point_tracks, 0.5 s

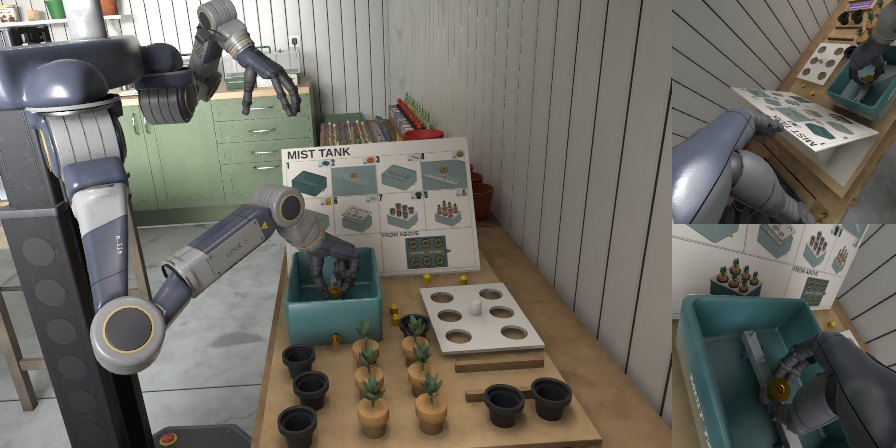R -4 124 1031, 7 93 37, 76 -29 58, 22, tips 14 28 124, 23 65 125, 6 65 125, -10 42 57, -22 41 51. L -154 -257 1220, 6 93 36, -91 -9 40, 96, tips 15 12 123, 21 -106 124, 4 -106 125, -13 -107 122, -28 -104 102. Base. Camera 560, -6 -93 -37
0: (328.3, 229.9, 0.986)
1: (324.7, 291.8, 1.018)
2: (341.4, 283.8, 1.043)
3: (0.014, 0.028, 0.124)
4: (0.023, 0.065, 0.125)
5: (0.006, 0.065, 0.125)
6: (-0.010, 0.042, 0.057)
7: (-0.022, 0.041, 0.051)
10: (261.0, 54.0, 1.176)
11: (245.2, 109.0, 1.243)
12: (289.5, 109.6, 1.197)
13: (0.015, 0.012, 0.123)
14: (0.021, -0.106, 0.124)
15: (0.004, -0.106, 0.125)
16: (-0.013, -0.107, 0.122)
17: (-0.028, -0.104, 0.102)
base: (0.000, 0.000, 0.000)

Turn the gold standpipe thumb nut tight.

0: (329.0, 229.7, 0.987)
1: (326.4, 287.4, 1.034)
2: (340.4, 288.1, 1.027)
3: (0.017, 0.041, 0.121)
4: (0.023, 0.060, 0.124)
5: (0.006, 0.058, 0.123)
10: (261.0, 54.0, 1.177)
11: (245.3, 109.1, 1.243)
12: (289.5, 109.6, 1.197)
